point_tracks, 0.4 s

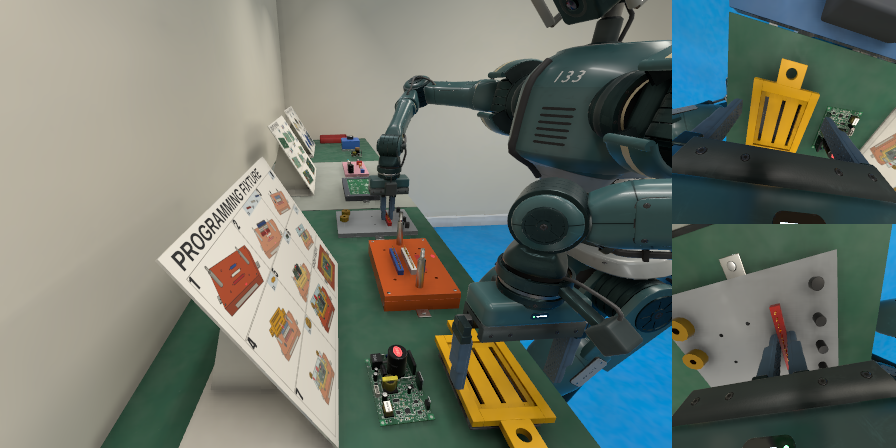R 155 -26 966, 2 91 41, 100 -3 2, 11. L 208 181 388, 2 92 40, -100 4 -5, 110. Base. Camera 400, -2 -91 -41
0: (387.8, 175.9, 0.918)
1: (380.9, 214.5, 0.966)
2: (391.0, 214.2, 0.967)
10: (527.2, 290.0, 0.340)
11: (453.1, 375.1, 0.386)
12: (556.9, 368.3, 0.391)
base: (0.000, 0.000, 0.000)

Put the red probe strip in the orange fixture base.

0: (390.0, 157.2, 0.885)
1: (384.6, 198.1, 0.933)
2: (391.4, 197.9, 0.934)
